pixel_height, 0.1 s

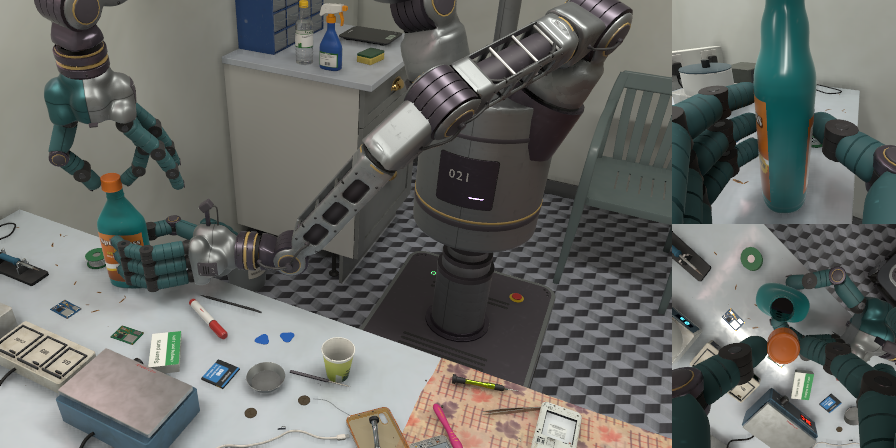R -432 579 1041, -5 98 17, 96 0 29, 34, tips 0 -33 231, 37 124 232, 0 29 234, -37 124 232. L -430 772 1080, -100 0 7, 7 0 100, 55, tips 0 43 231, 37 -40 235, 0 -40 234, -37 -40 234. Camera 873, 1 55 84, 100 -1 0

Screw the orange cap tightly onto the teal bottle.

R109175294500500500485t500506498i500500500m500491497r500500500 L132244101500500500485t500474492i500515496m500513497r500514497
